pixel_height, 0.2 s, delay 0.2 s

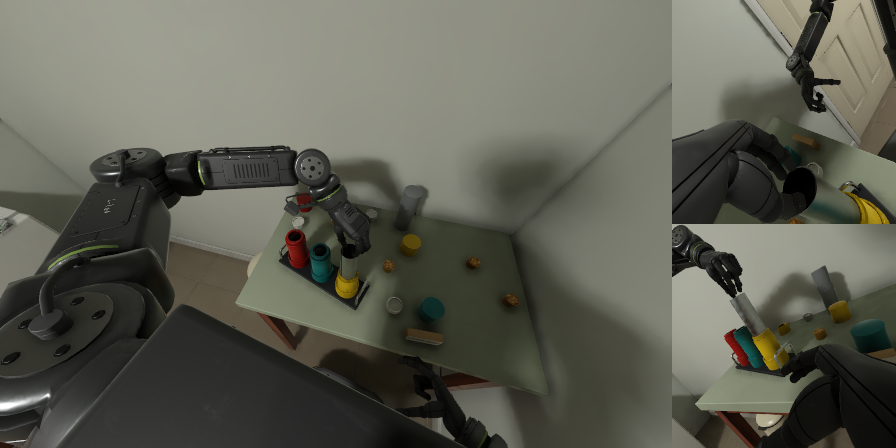R 136 574 26, -92 34 20, 22 0 98, 76, tips 13 -5 105, 20 83 105, 5 84 105, -9 34 55, -18 33 50. L 35 436 276, 6 100 -4, -79 8 61, 20, tips 12 -21 105, 20 -54 105, 5 -54 105, -8 -34 55, -17 -33 50. Base. Head 23 52. Camera 676, 0 78 62, 100 0 0

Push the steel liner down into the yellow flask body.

R401385103t501500499m500500500r500500499l500500500 L350247241500500500490t501492499i500504499m500504498r500500500l500500500 B500500500
